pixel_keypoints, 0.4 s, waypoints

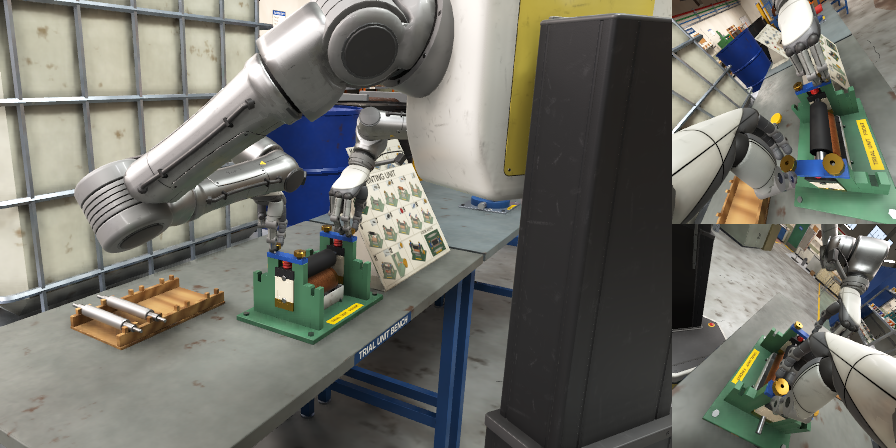R 34 10 1347, -2 96 27, -58 20 -79, 26, tips 15 29 134, 26 72 135, 7 72 135, -11 43 71. L -132 40 1217, -2 97 25, -6 25 -97, 26, tips 15 -30 134, 25 -72 135, 7 -72 135, -11 -43 71. Base. Camera 539, 2 -97 -26

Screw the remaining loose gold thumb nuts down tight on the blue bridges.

R514431501511501500514509500t501503501i500496500m500497500r500500499 L439446500444531507433525495t500501500i500502500m500503500r500500499 B500500500
